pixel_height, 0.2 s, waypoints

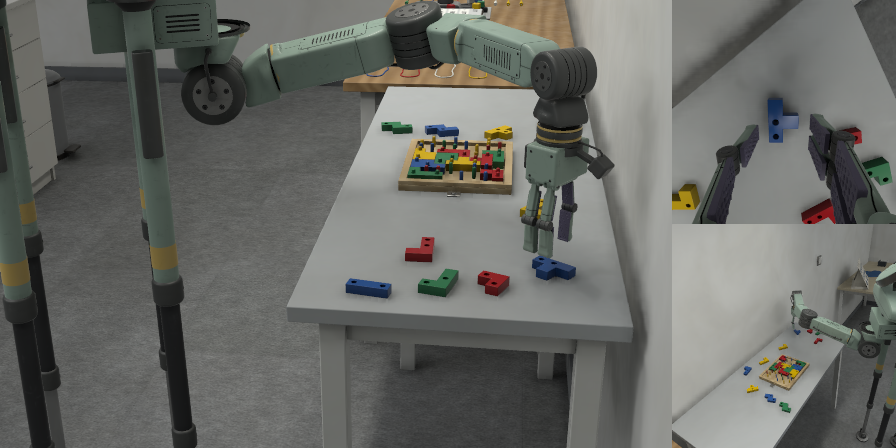R 305 599 1357, 0 100 0, -71 0 -70, 57. Base. Camera 662, -1 39 92, 100 2 0

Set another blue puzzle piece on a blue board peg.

R551235062500500500500 B500500500
